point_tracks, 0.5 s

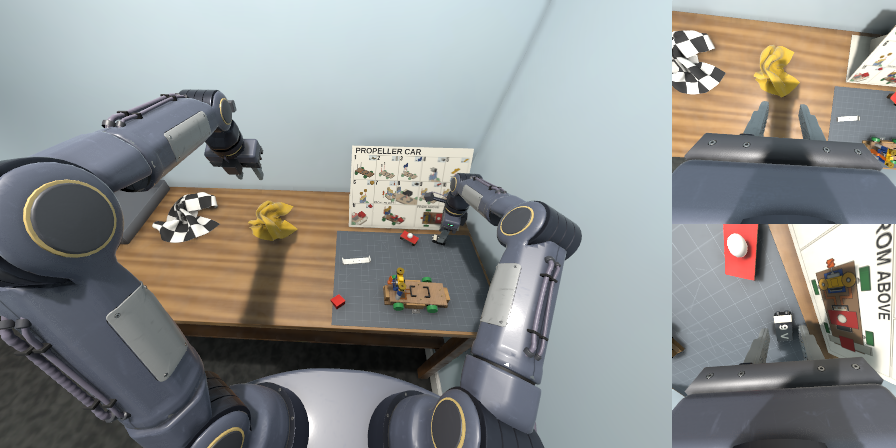R 379 37 886, 0 67 74, 37 -69 62, 42. L -225 -130 647, 2 30 95, 100 3 -3, 43. Base. Camera 728, 0 -67 -75
0: (452.9, 209.4, 0.796)
1: (440.1, 239.6, 0.866)
2: (441.9, 227.1, 0.905)
10: (229.3, 145.8, 0.533)
11: (260.9, 173.7, 0.646)
12: (236.9, 173.0, 0.648)
base: (0.000, 0.000, 0.000)

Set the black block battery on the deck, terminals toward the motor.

0: (450.7, 213.8, 0.811)
1: (438.2, 243.1, 0.881)
2: (440.2, 230.7, 0.919)
10: (229.4, 145.7, 0.533)
11: (261.0, 173.7, 0.646)
12: (237.0, 173.0, 0.648)
